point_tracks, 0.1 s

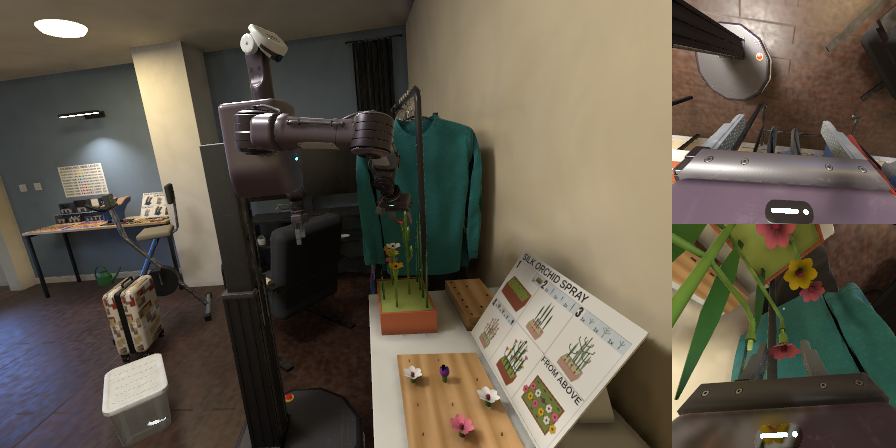R 244 -14 1206, 41 65 65, -82 -6 57, 47. L -160 66 1504, 10 97 23, 4 -24 97, 110. Base. Camera 614, -10 -97 -24
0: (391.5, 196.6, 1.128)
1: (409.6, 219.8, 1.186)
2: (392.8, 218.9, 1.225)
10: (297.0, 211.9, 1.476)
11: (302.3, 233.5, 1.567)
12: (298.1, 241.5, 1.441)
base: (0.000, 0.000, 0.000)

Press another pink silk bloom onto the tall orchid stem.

0: (391.7, 197.3, 1.128)
1: (408.4, 220.4, 1.190)
2: (394.1, 219.6, 1.222)
10: (296.9, 211.9, 1.476)
11: (302.2, 233.5, 1.567)
12: (298.1, 241.5, 1.441)
